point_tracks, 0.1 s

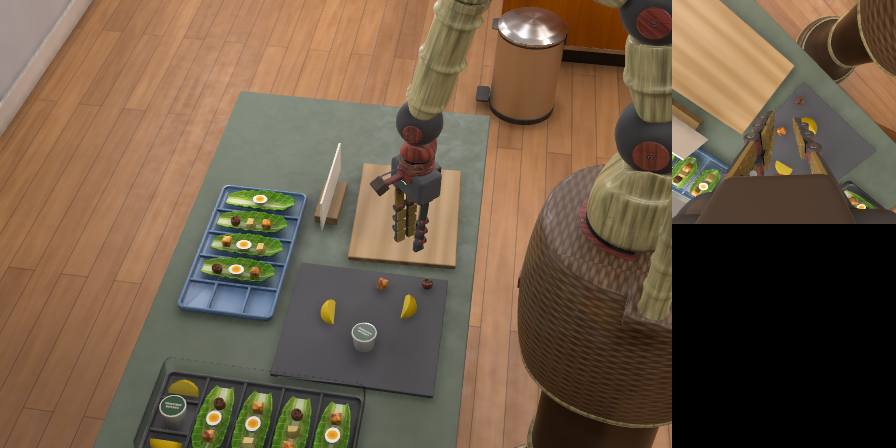R 146 23 1908, 0 72 69, 55 58 -60, 30. Base. Camera 2316, -1 -73 -69
0: (414.0, 188.3, 1.825)
1: (403.2, 227.4, 1.923)
2: (418.6, 242.4, 1.893)
base: (0.000, 0.000, 0.000)

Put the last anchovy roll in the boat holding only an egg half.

0: (427.6, 210.5, 1.838)
1: (417.3, 248.1, 1.937)
2: (431.5, 263.9, 1.905)
